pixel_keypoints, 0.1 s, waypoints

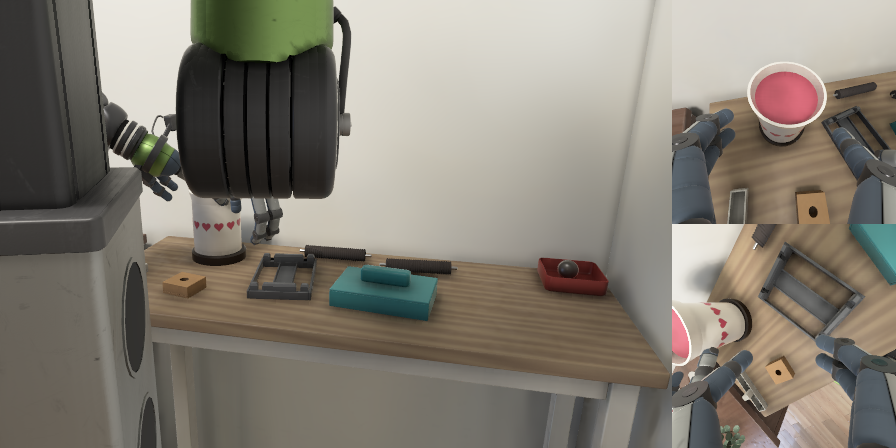R -141 -8 865, -14 80 58, 58 54 -61, 69, tips 0 -44 145, 12 42 146, -12 43 147. L -256 -53 959, 35 48 80, 87 16 -47, 108, tips 0 63 145, 12 -62 147, -12 -62 146. Base. Camera 369, 2 -96 -29

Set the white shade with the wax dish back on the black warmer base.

R416395502400469503427515500t500500500i500500500m500499500 L299373460373442463317429467t500500500i500500500m500499500 B500500500
